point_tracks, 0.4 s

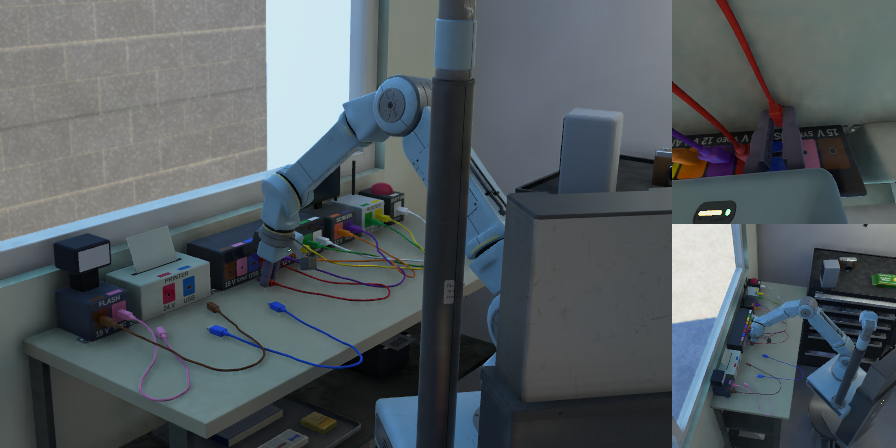R -136 109 1807, -23 88 40, -48 25 -84, 11. Base. Camera 651, 1 -96 -29
0: (278.3, 224.6, 1.758)
1: (269.8, 276.3, 1.820)
2: (261.1, 281.1, 1.793)
base: (0.000, 0.000, 0.000)

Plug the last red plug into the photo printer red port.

0: (289.5, 215.7, 1.739)
1: (279.1, 268.9, 1.796)
2: (273.3, 272.1, 1.779)
